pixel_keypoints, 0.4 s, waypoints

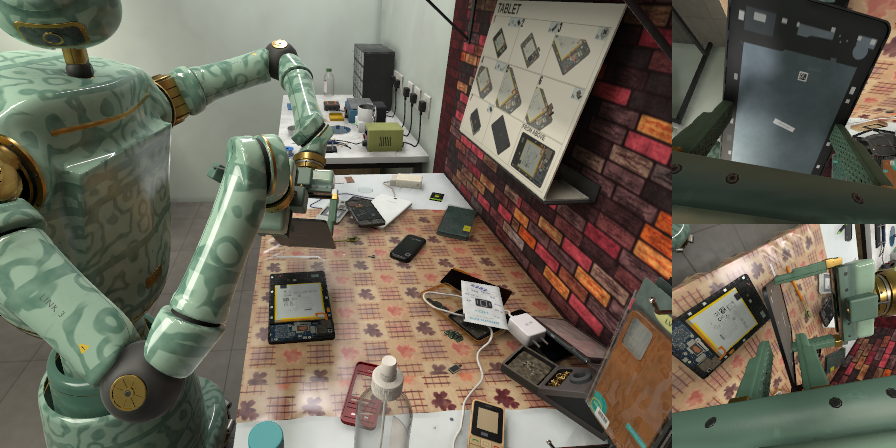R -81 -11 718, 8 29 95, 11 -95 28, 26. L -69 10 826, -9 96 -27, 99 7 -11, 104. Base. Camera 553, 1 -88 -48

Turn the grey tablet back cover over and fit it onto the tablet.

R436453501450506502454473500 L471423500497509500433503500 B500500500
